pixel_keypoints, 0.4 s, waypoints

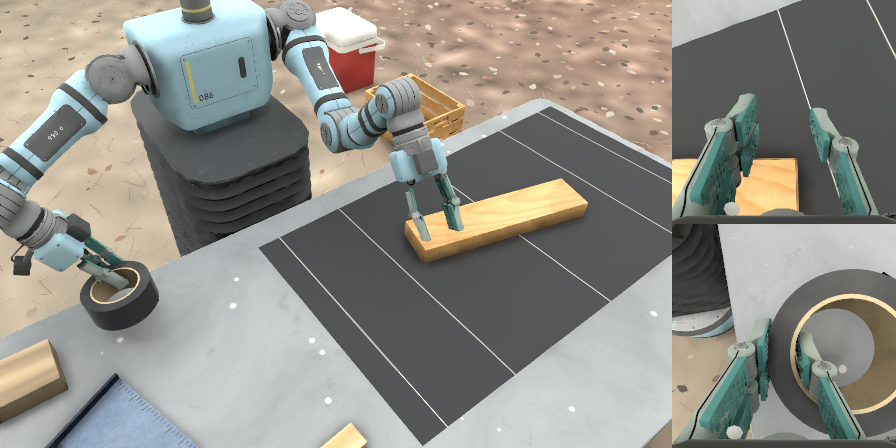R -386 89 920, 45 52 73, 40 61 -68, 21. L 180 3 920, 33 93 15, -93 35 -12, 45. Camera 772, -2 -72 -69

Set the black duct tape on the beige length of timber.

R305524501362574474364583486 L574409476565518479603510454
